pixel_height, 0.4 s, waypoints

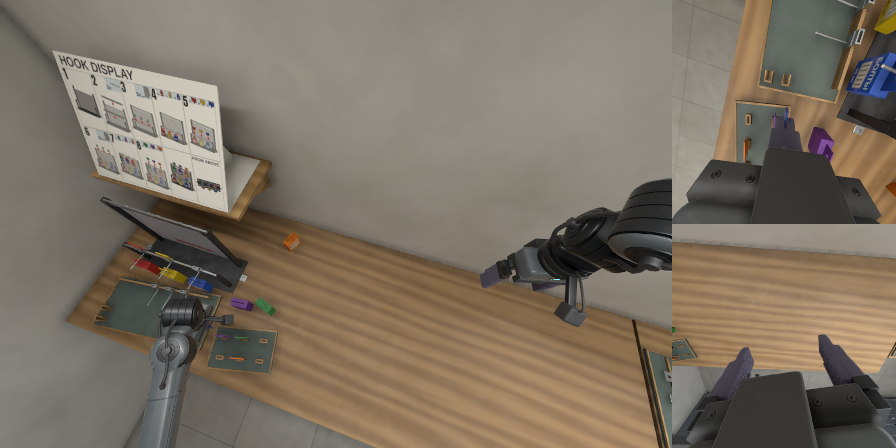R 363 520 142, 0 100 0, 100 0 -7, 94. L -398 822 91, -21 98 -2, 17 5 98, 2. Head 4 62. Camera 947, 0 88 47, 100 0 0

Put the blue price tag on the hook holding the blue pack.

R511281428500500500500 L192282178498510500499
